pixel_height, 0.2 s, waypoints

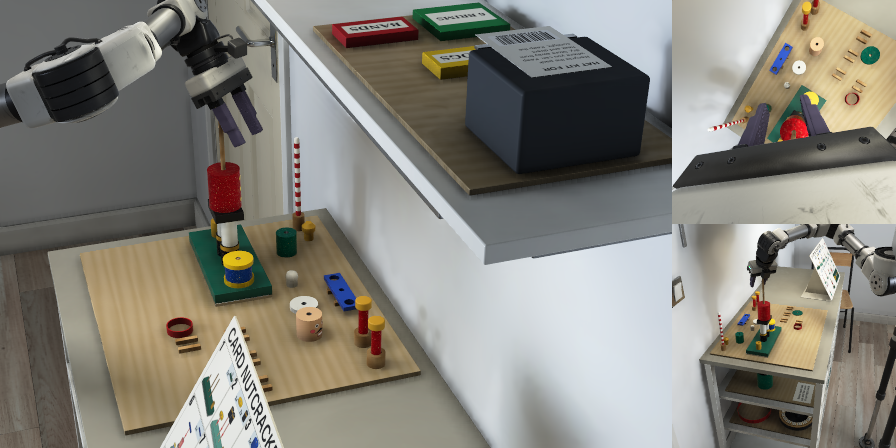R -153 757 1704, 44 87 -23, -47 1 -88, 44. Base. Camera 1044, 0 48 88, 100 1 0

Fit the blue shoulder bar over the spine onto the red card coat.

R261129298499509498500 B500500500
